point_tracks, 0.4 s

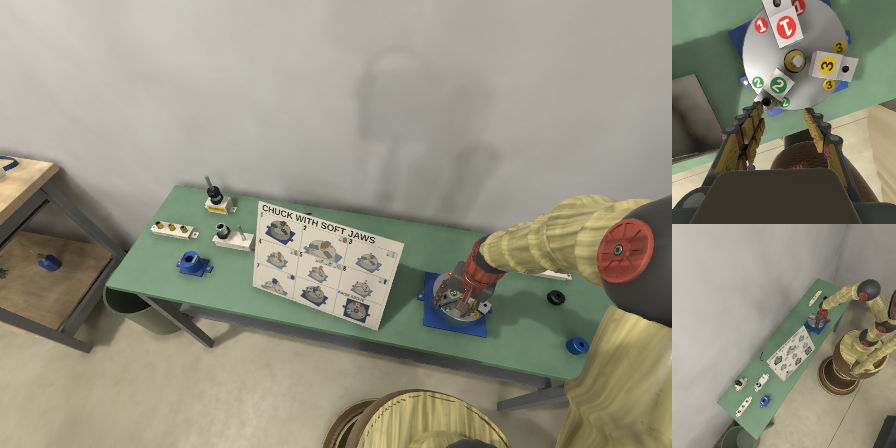R 318 224 833, -1 59 81, 86 42 -30, 60. Base. Camera 921, 0 -59 -81
0: (466.2, 286.0, 0.736)
1: (436.6, 297.2, 0.844)
2: (464.9, 311.7, 0.821)
base: (0.000, 0.000, 0.000)

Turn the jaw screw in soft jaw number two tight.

0: (470.2, 272.0, 0.758)
1: (441.6, 284.9, 0.867)
2: (468.2, 298.3, 0.844)
